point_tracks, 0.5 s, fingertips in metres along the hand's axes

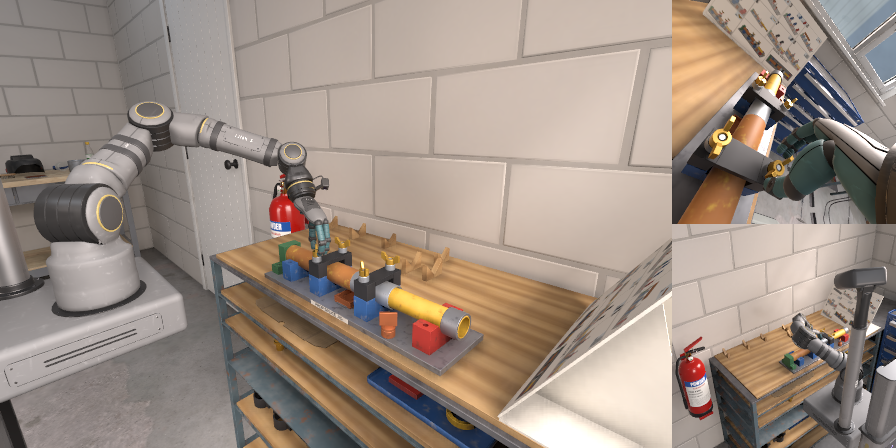R -38 53 797, 4 96 28, 42 24 -87, 34, tips 10 15 104, 17 61 105, 4 63 105. Base. Camera 411, -4 -96 -28
0: (314.9, 193.9, 0.764)
1: (313.2, 243.4, 0.821)
2: (322.5, 250.6, 0.773)
3 thumb: (0.010, 0.015, 0.104)
4 index: (0.017, 0.061, 0.105)
5 middle: (0.004, 0.063, 0.105)
base: (0.000, 0.000, 0.000)

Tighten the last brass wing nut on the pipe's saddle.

0: (311.9, 147.7, 0.735)
1: (305.1, 200.7, 0.811)
2: (326.1, 209.1, 0.726)
3 thumb: (0.014, -0.011, 0.103)
4 index: (0.018, 0.087, 0.105)
5 middle: (0.003, 0.090, 0.105)
